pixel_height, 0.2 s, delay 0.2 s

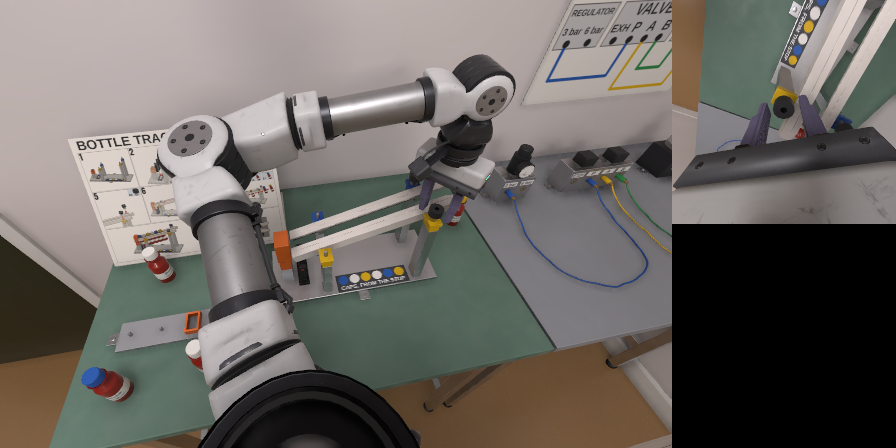R 187 402 390, 0 100 0, -76 0 65, 41. Base. Camera 625, 0 75 66, 100 0 0

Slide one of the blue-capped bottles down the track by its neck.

R440196254500500500500 B500500500
